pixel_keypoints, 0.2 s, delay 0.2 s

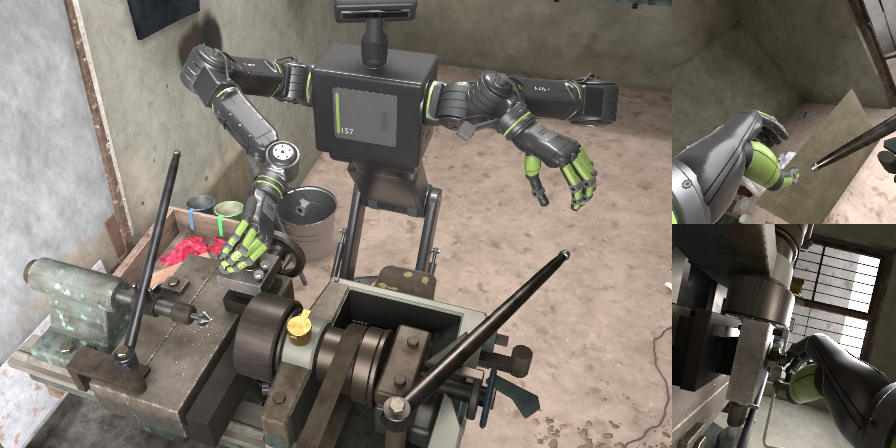R -201 64 1102, -76 65 -3, 43 46 -78, 6, tips 15 34 124, 21 69 126, 5 41 112, -12 92 122, -27 92 108. L 386 -40 1039, 33 87 36, -61 -9 79, 47, tips 15 -16 124, 21 -77 125, 3 -78 125, -12 -79 122, -27 -80 109. Camera 1940, -4 -75 -66

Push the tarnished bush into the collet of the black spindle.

R428485465385555484387564487t503515495i499485496m500500500r500500500l499500500 L707368500703462502740466498t500500500i501500500m500500500r500500500l500500500
